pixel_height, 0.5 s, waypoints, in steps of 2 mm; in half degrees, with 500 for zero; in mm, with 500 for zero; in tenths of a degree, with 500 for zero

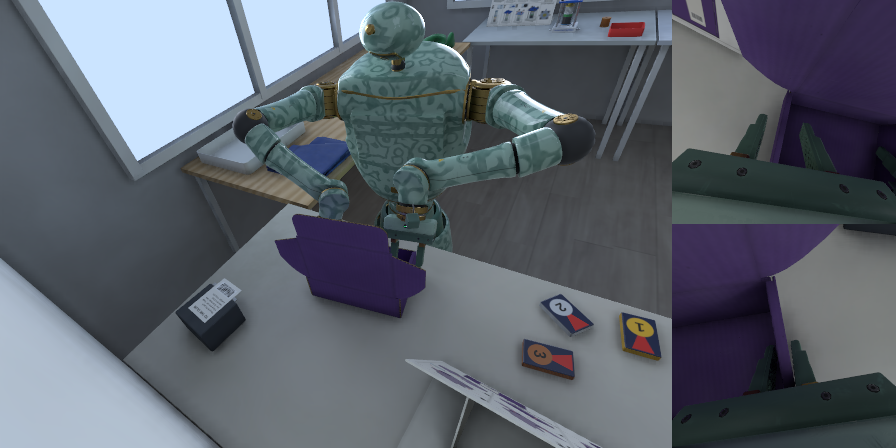R -149 699 622, -30 86 -41, -92 -14 37, 20. L 68 614 524, -18 86 -47, -93 1 38, 45. Base. Camera 1508, -10 65 75, 99 15 0

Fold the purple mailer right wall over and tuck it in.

R321272399 L405268447500500500500 B500500500
